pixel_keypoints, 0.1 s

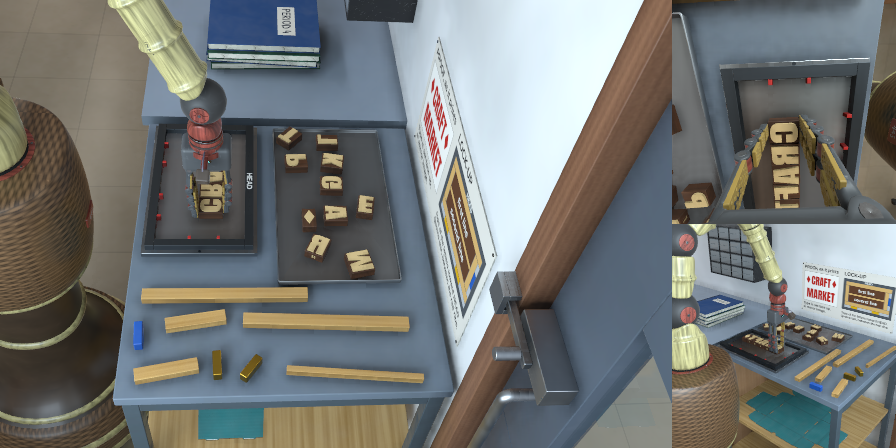R -260 -43 1506, -9 63 77, -99 0 -11, 49. Base. Camera 1197, 9 -63 -77

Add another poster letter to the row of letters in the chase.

R372407501394468501356468501 B500500500
